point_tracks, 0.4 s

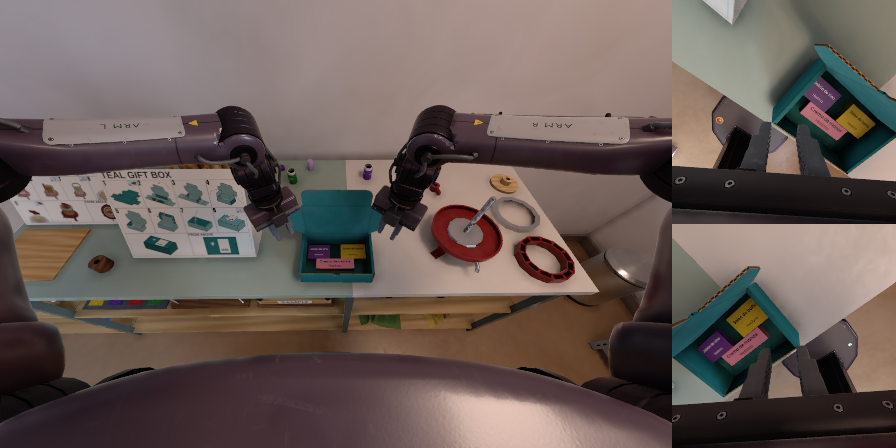R 136 20 590, -9 60 80, 82 50 -28, 26. L -138 22 591, 8 61 79, 82 -49 29, 26. Base. Head 0 54. Camera 700, 0 -58 -81
0: (401.2, 199.6, 0.495)
1: (378.9, 226.3, 0.597)
2: (394.3, 235.1, 0.584)
10: (268.1, 200.2, 0.496)
11: (290.4, 227.1, 0.597)
12: (274.8, 235.9, 0.584)
base: (0.000, 0.000, 0.000)
head: (-0.001, 0.947)

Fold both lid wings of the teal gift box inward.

0: (401.2, 187.8, 0.493)
1: (381.9, 220.9, 0.589)
2: (399.3, 220.5, 0.590)
10: (268.0, 188.5, 0.495)
11: (287.3, 222.1, 0.589)
12: (269.8, 221.6, 0.590)
head: (-0.003, 0.945)
